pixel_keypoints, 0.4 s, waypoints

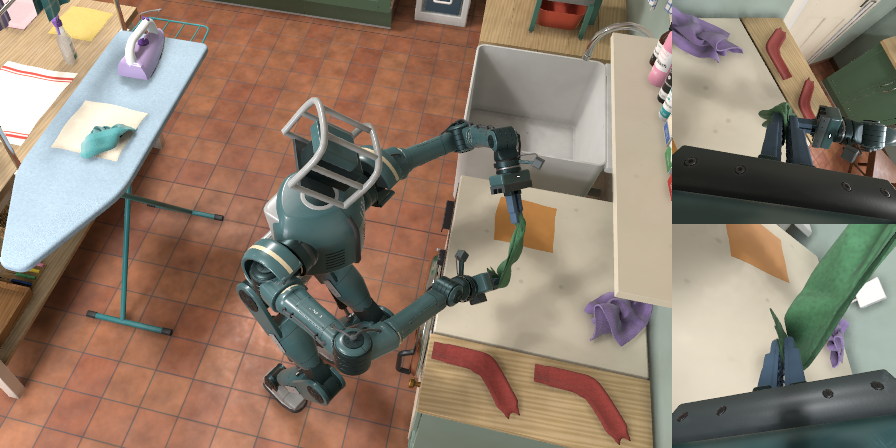R 426 159 1774, 72 -4 69, 64 -34 -69, 4. L 471 -15 1712, 18 98 4, -80 17 -57, 7. Base. Camera 2458, 0 -61 -79

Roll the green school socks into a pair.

R630595505650587506661587502 L670426509674494509679493506 B500500500
